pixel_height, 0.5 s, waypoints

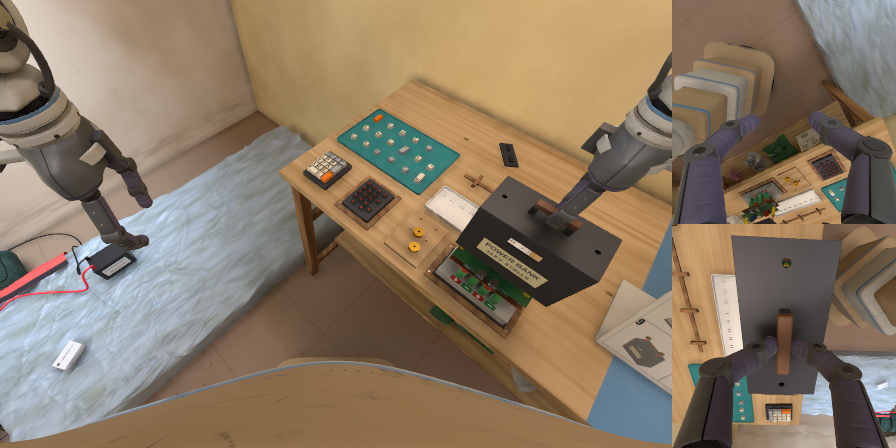R 326 344 238, 0 100 0, -71 0 -70, 7, tips 0 -12 145, 0 12 146. L -261 320 213, 0 100 0, -26 0 97, 47, tips 0 32 146, 0 -32 147. Base. Head 0 57. Camera 643, 0 84 54, 100 0 0

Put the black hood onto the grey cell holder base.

R524243208498499501493t500525487i500463476 L140217324500500500499t500500500i500500500 B500500500
